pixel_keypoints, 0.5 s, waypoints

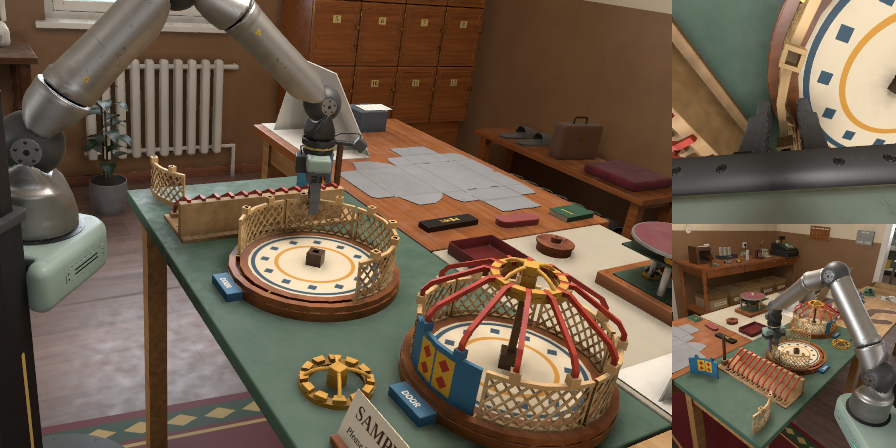R -49 -39 1409, -10 92 39, 11 40 -91, 25. Base. Camera 596, 10 -91 -39

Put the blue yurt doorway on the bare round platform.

R485317527479393526483402528 B500500500
